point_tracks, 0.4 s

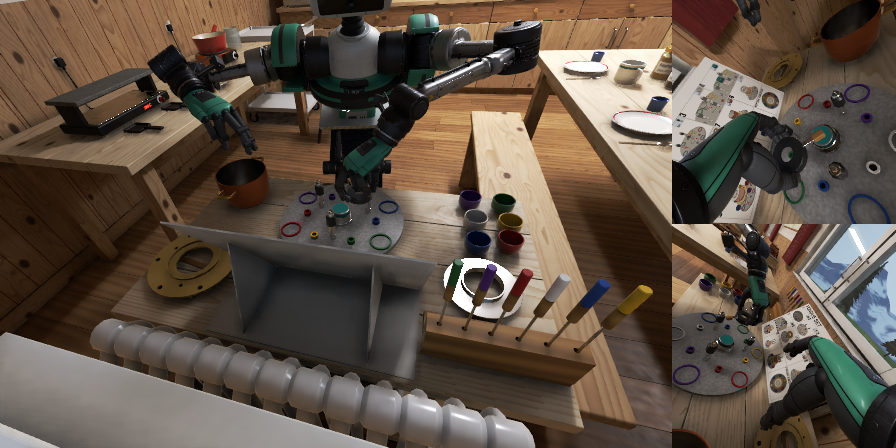R -228 -179 698, 27 81 52, 72 19 -67, 96, tips 15 -12 123, 23 106 124, 6 106 125, -10 40 67, -21 39 60. L 56 -78 719, 8 74 67, 94 -28 20, 52, tips 15 -13 125, 24 -79 126, 6 -79 125, -10 -43 56, -22 -42 51. Base. Camera 1261, -7 -74 -67
0: (211.1, 91.6, 0.636)
1: (224.3, 145.1, 0.737)
2: (249.4, 146.0, 0.659)
3: (0.015, -0.012, 0.123)
4: (0.023, 0.106, 0.124)
5: (0.006, 0.106, 0.125)
6: (-0.010, 0.040, 0.067)
7: (-0.021, 0.039, 0.060)
10: (357.0, 144.2, 0.639)
11: (372.1, 186.5, 0.726)
12: (344.3, 194.2, 0.712)
13: (0.015, -0.013, 0.125)
14: (0.024, -0.079, 0.126)
15: (0.006, -0.079, 0.125)
16: (-0.010, -0.043, 0.056)
17: (-0.022, -0.042, 0.051)
base: (0.000, 0.000, 0.000)

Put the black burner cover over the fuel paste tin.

0: (210.9, 91.7, 0.635)
1: (224.2, 145.2, 0.737)
2: (249.3, 146.1, 0.659)
6: (-0.010, 0.040, 0.066)
10: (335.3, 146.9, 0.685)
11: (349.9, 190.1, 0.761)
12: (327.9, 189.7, 0.770)
13: (0.015, -0.025, 0.123)
14: (0.023, -0.073, 0.125)
15: (0.006, -0.075, 0.124)
16: (-0.011, -0.042, 0.057)
17: (-0.021, -0.041, 0.051)
